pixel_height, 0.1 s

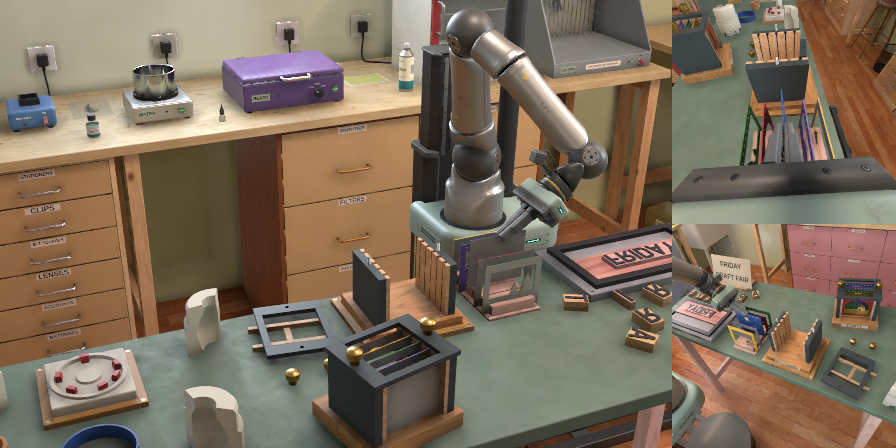R 329 791 1575, -75 59 -29, -37 -2 93, 1. Base. Camera 934, 0 44 90, 100 1 0

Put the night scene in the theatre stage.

R504213187500501500502
